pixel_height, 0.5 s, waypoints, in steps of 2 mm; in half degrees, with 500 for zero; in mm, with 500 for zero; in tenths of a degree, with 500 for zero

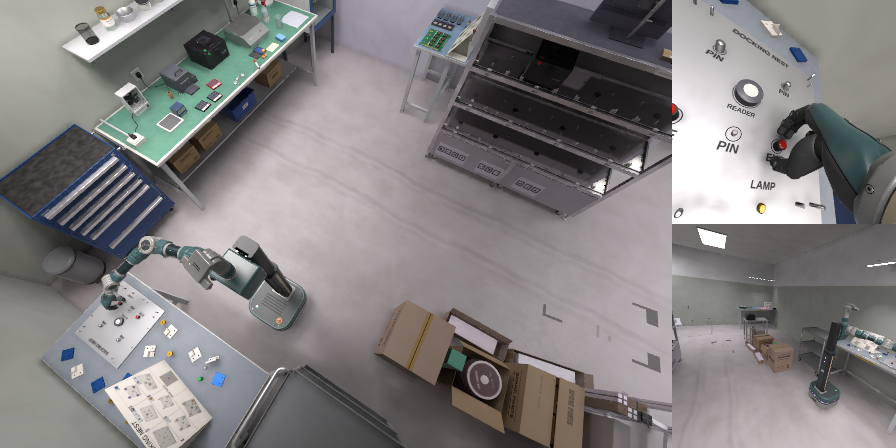R -1285 1705 259, 0 100 1, -71 0 -71, 36, tips 15 21 124, 24 72 125, 7 72 125, -10 40 66, -21 39 59. Base. Camera 2585, 1 91 42, 100 -1 0

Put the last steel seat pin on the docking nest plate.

R113303472500504500499t500500500i500500500m500500500r500500500l500500500 B500500500
